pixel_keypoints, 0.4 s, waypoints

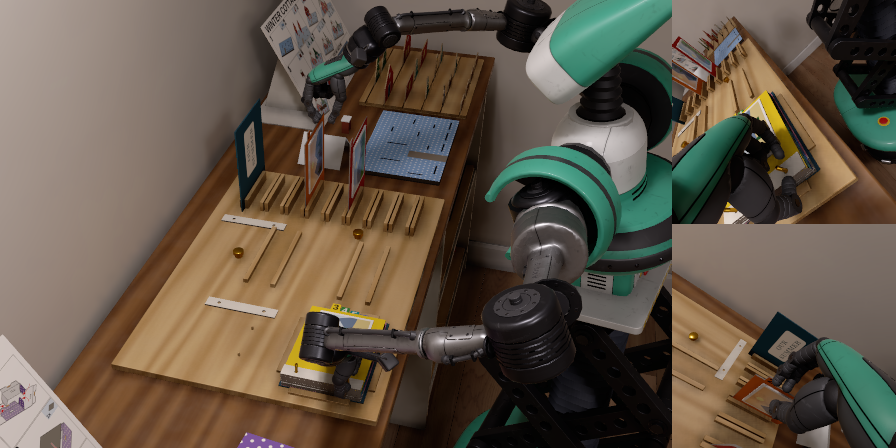R -24 -218 1754, -4 85 53, -96 -17 21, 15, tips 15 32 124, 24 61 125, 7 62 126, -10 40 66, -21 39 60. L 21 264 1448, -3 79 61, -35 56 -75, 13, tips 18 -27 108, 18 -64 108, 6 -45 63, -10 -43 56, -22 -41 51. Base. Camera 1923, 0 -80 -60

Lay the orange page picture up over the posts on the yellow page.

R478249521487330525469325526t500500500i500500500m500500500r500500500l500500500 L513642494506732492514708495t499503499i499494500m500501510r500503508l500502505 B500500500
